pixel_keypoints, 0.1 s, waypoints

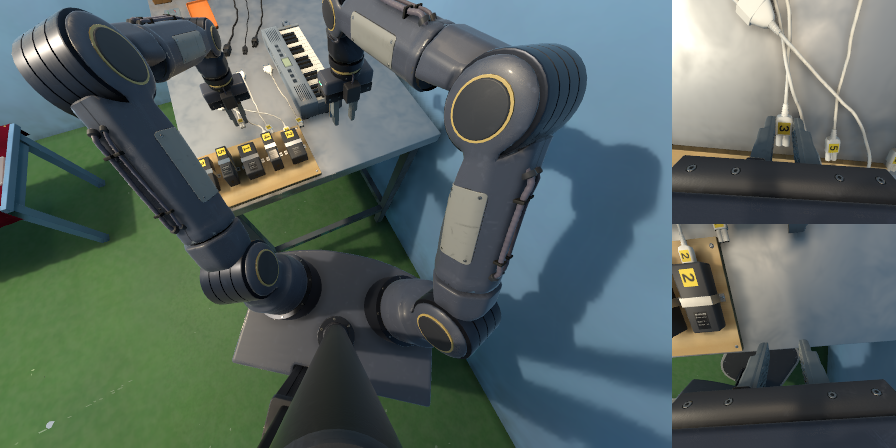R 20 -276 577, 0 36 93, 92 -37 15, 34. L -298 -324 696, 0 36 93, 91 -39 15, 19. Camera 571, 0 -36 -93

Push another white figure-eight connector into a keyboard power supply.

R509270498 L362287434390343443383346447
